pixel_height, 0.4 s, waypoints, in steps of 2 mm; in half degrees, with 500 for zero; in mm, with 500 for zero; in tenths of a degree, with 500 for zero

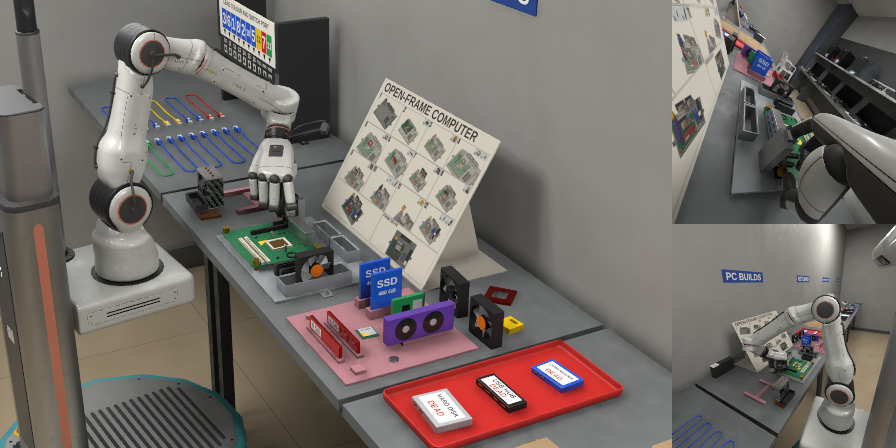R -129 1062 2307, -1 99 -17, -7 -17 -98, 0, tips 12 54 155, 35 76 156, 9 63 99, -14 59 88, -31 59 79. Base. Camera 1888, 0 42 91, 100 0 0

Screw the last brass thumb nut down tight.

R283219413t513507495i494494495m500500500r500500500l500500500 B500500500
